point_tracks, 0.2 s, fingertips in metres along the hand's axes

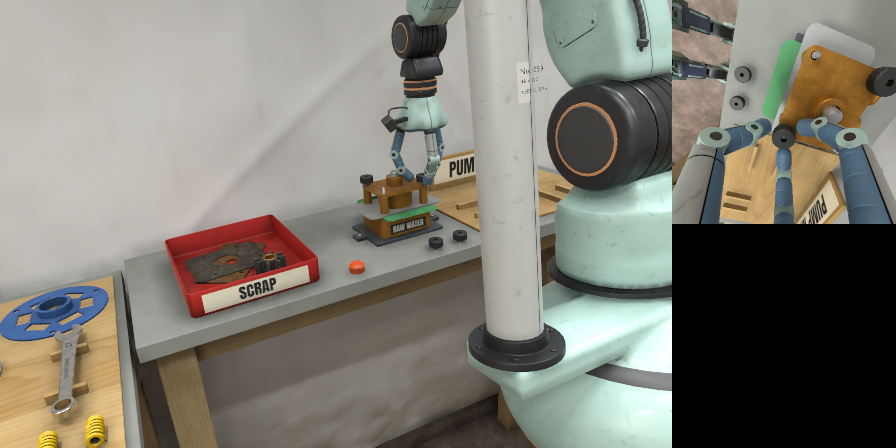R 167 -96 975, 9 93 37, -23 -34 91, 33, tips 0 -24 147, 21 13 146, -21 12 146. Base. Camera 408, -9 -92 -38
0: (419.8, 110.4, 0.930)
1: (427.0, 176.6, 0.951)
2: (416.4, 169.8, 0.999)
3 thumb: (0.000, -0.024, 0.147)
4 index: (0.021, 0.013, 0.146)
5 middle: (-0.021, 0.012, 0.146)
base: (0.000, 0.000, 0.000)

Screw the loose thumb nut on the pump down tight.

0: (419.5, 110.5, 0.930)
1: (432.9, 175.1, 0.956)
2: (410.7, 171.2, 0.993)
3 thumb: (0.000, -0.025, 0.146)
4 index: (0.021, 0.012, 0.146)
5 middle: (-0.022, 0.013, 0.146)
